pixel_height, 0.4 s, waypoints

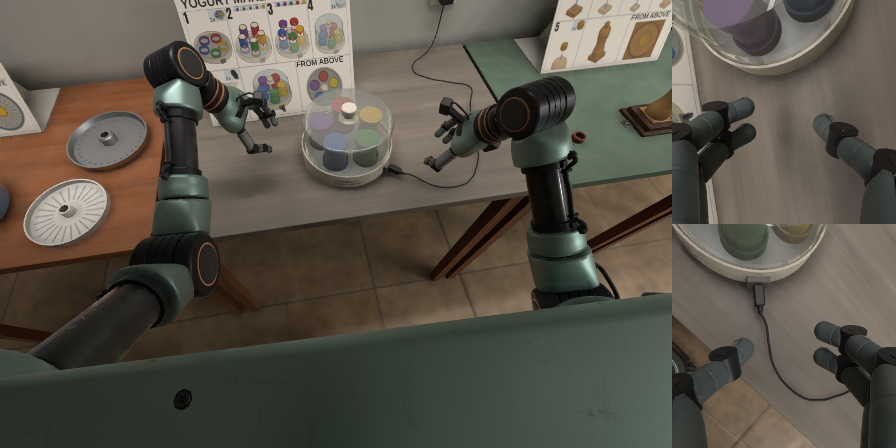R 217 492 442, -24 85 46, 52 -29 80, 47, tips 0 -32 145, 12 32 147, -12 31 147. L -158 518 505, 44 87 25, -5 29 -95, 45, tips 0 32 145, 12 -31 147, -12 -30 147. Base. Camera 638, 0 89 46, 100 0 0

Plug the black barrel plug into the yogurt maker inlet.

done
